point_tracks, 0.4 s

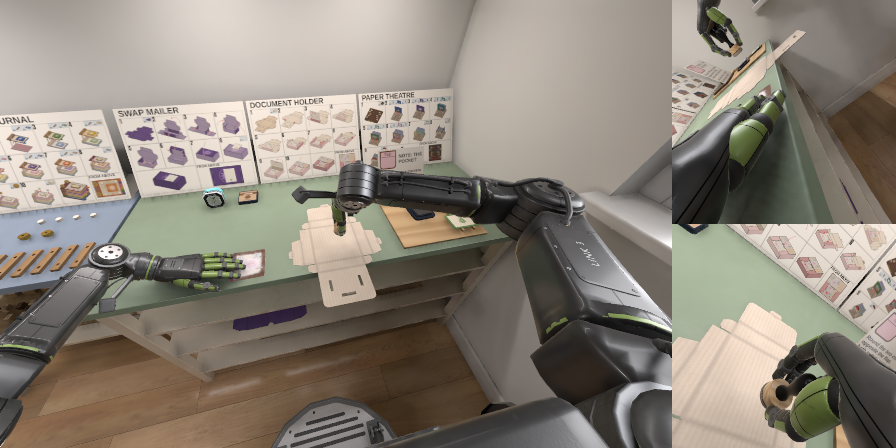R 11 4 601, 0 73 69, -10 -69 72, 26, tips 15 25 124, 24 66 125, 7 66 125, -10 43 56, -22 41 51. L -340 177 617, 32 63 71, -93 37 9, 30, tips 56 -103 75, 26 -143 97, -1 -153 102, -18 -145 98, -40 -123 85. Base. Head -12 44. Camera 1313, 0 -72 -70
0: (339.9, 187.1, 0.518)
1: (340.2, 230.6, 0.584)
2: (338.3, 218.7, 0.617)
3: (0.015, 0.025, 0.124)
4: (0.024, 0.066, 0.125)
5: (0.007, 0.066, 0.125)
6: (-0.010, 0.043, 0.056)
7: (-0.022, 0.041, 0.051)
10: (175.5, 266.0, 0.531)
11: (203.5, 290.4, 0.619)
12: (219.3, 284.2, 0.615)
13: (0.056, -0.103, 0.075)
14: (0.026, -0.143, 0.097)
15: (-0.001, -0.153, 0.102)
16: (-0.018, -0.145, 0.098)
17: (-0.040, -0.123, 0.085)
base: (0.000, 0.000, 0.000)
head: (-0.211, 0.769)

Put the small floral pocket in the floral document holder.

0: (389.5, 180.3, 0.535)
1: (383.5, 221.2, 0.608)
2: (380.5, 213.5, 0.630)
3: (0.017, 0.045, 0.118)
4: (0.022, 0.054, 0.122)
5: (0.006, 0.057, 0.121)
6: (-0.011, 0.042, 0.056)
7: (-0.021, 0.041, 0.051)
10: (172.3, 285.5, 0.500)
11: (203.3, 307.5, 0.588)
12: (215.3, 302.4, 0.587)
13: (0.055, -0.104, 0.075)
14: (0.028, -0.142, 0.099)
15: (0.005, -0.138, 0.117)
17: (-0.040, -0.123, 0.086)
